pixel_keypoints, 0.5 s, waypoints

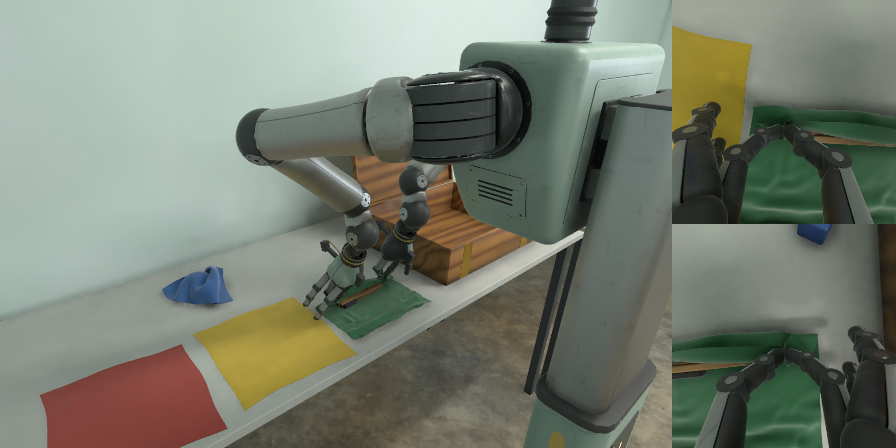R 135 141 1277, -27 72 64, 77 -24 59, 0, tips 0 -9 145, 23 78 145, 0 8 147, -23 78 145. L -1 189 1169, -26 72 65, 74 -28 61, 0, tips 0 9 145, 23 -78 145, 0 -7 147, -23 -78 145. Base. Camera 684, 2 -91 -41

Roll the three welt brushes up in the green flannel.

R568541488545573498550570498t500525485i500500500m500462475r500500501 L518574487503603498497608498t500474485i500500500m500538474r500500500 B500500500
